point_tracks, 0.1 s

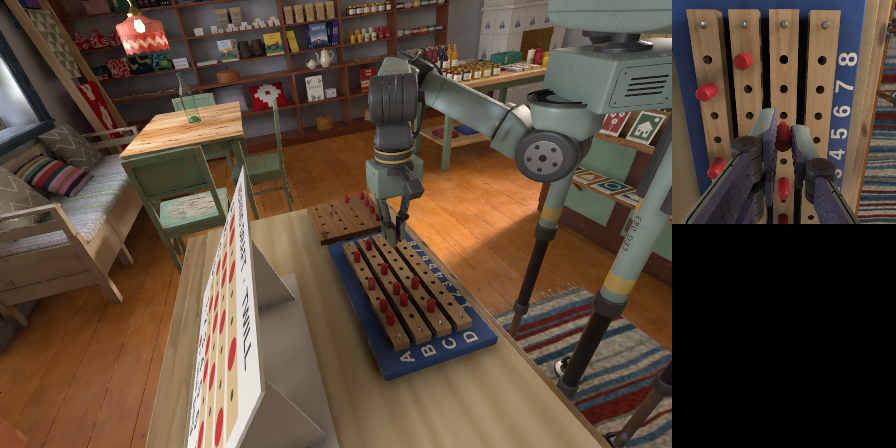R 112 16 614, 11 83 55, 96 -24 17, 10. Base. Camera 472, -11 -83 -54
0: (393.0, 174.1, 0.549)
1: (386.2, 233.2, 0.611)
2: (400.8, 229.3, 0.617)
base: (0.000, 0.000, 0.000)

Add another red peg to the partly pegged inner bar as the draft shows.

0: (404.6, 188.7, 0.517)
1: (398.9, 248.9, 0.580)
2: (409.0, 246.2, 0.584)
